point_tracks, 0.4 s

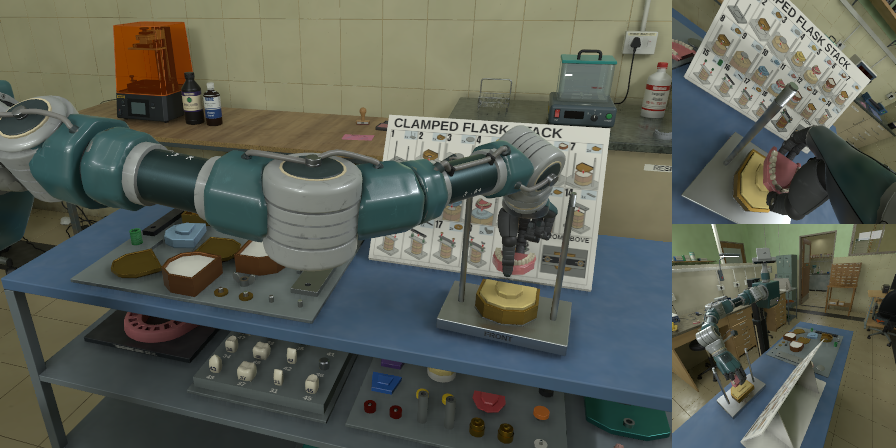R 278 54 897, 2 91 42, 42 -39 82, 50, tips 14 12 124, 23 77 126, 6 77 125, -10 43 56, -22 42 51. Base. Camera 1397, -2 -91 -41
0: (518.8, 185.9, 0.847)
1: (506.4, 266.6, 0.868)
2: (513.5, 247.5, 0.926)
3: (0.014, 0.012, 0.124)
4: (0.023, 0.077, 0.126)
5: (0.006, 0.077, 0.125)
6: (-0.010, 0.043, 0.056)
7: (-0.022, 0.042, 0.051)
base: (0.000, 0.000, 0.000)

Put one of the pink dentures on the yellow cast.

0: (517.1, 203.4, 0.858)
1: (505.9, 280.4, 0.886)
2: (511.5, 264.6, 0.931)
3: (0.017, 0.031, 0.122)
4: (0.023, 0.068, 0.124)
5: (0.006, 0.069, 0.123)
7: (-0.021, 0.041, 0.051)
